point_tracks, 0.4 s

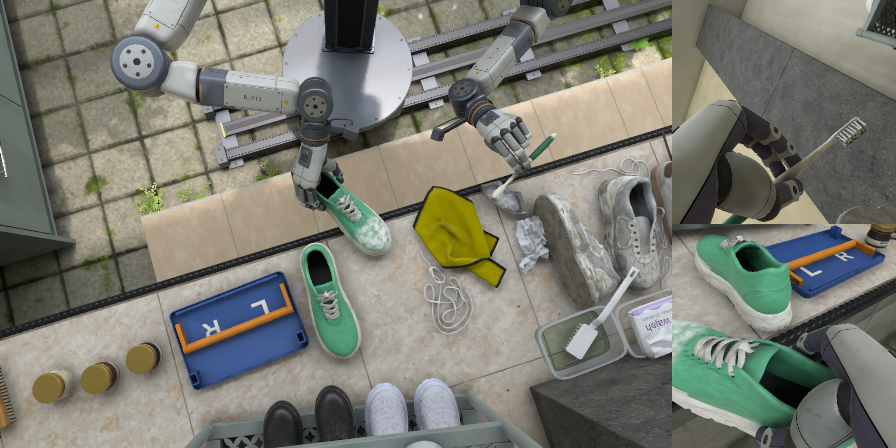R -13 -72 1044, 40 41 82, -59 80 -11, 57, tips 15 13 124, 21 85 126, 4 85 125, -12 83 121, -27 83 109. L 384 -118 968, 60 80 -8, 21 -7 97, 5, tips 15 -34 124, 24 -55 125, 5 -54 123, -10 -43 56, -22 -42 51. Base. Camera 1066, 0 -13 -99
0: (304.8, 163.5, 0.945)
1: (339.4, 177.3, 1.048)
2: (319.0, 204.7, 1.040)
3: (0.015, 0.013, 0.124)
4: (0.021, 0.085, 0.126)
5: (0.004, 0.085, 0.125)
6: (-0.012, 0.083, 0.121)
7: (-0.027, 0.083, 0.109)
10: (484.0, 120.9, 0.978)
11: (519.0, 166.3, 0.981)
12: (521.1, 165.7, 0.956)
13: (0.015, -0.034, 0.124)
14: (0.024, -0.055, 0.125)
15: (0.005, -0.054, 0.123)
16: (-0.010, -0.043, 0.056)
17: (-0.022, -0.042, 0.051)
base: (0.000, 0.000, 0.000)

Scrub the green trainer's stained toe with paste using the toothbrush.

0: (305.0, 163.7, 0.945)
1: (337.5, 180.0, 1.047)
2: (321.1, 202.1, 1.041)
3: (0.014, 0.040, 0.119)
4: (0.021, 0.071, 0.125)
5: (0.005, 0.077, 0.124)
6: (-0.012, 0.078, 0.120)
10: (450.2, 121.4, 0.970)
11: (476.6, 172.8, 0.975)
12: (479.7, 171.2, 0.955)
13: (0.016, -0.048, 0.120)
14: (0.022, -0.049, 0.123)
15: (0.005, -0.048, 0.120)
16: (-0.011, -0.043, 0.057)
